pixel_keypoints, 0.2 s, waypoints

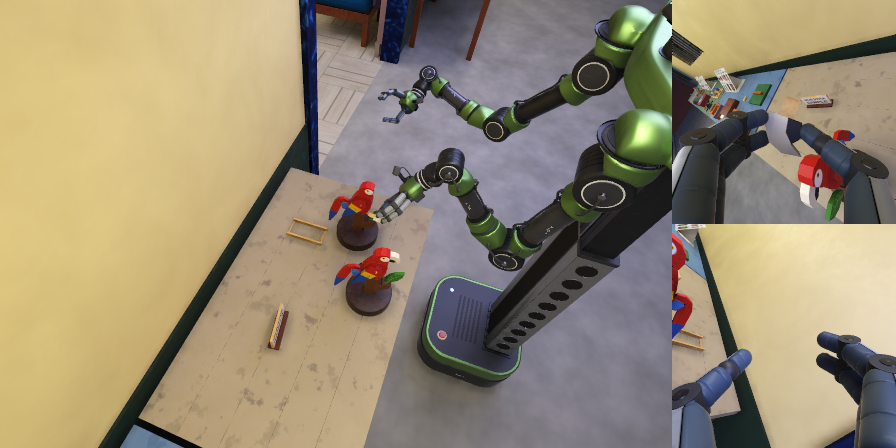R 187 -443 1527, -86 33 -38, -17 -90 -39, 63, tips 0 -41 145, 12 40 147, -12 39 146. L 132 -26 1154, -76 65 5, -11 -20 97, 28, tips 0 24 145, 12 -23 146, -12 -20 146. Base. Camera 1366, 2 -58 -82

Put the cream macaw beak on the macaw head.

R572317500549345501546308498t500500500i500501500m500501500 L579426580550464569553465583t500493498i500506499m500506499 B500501500
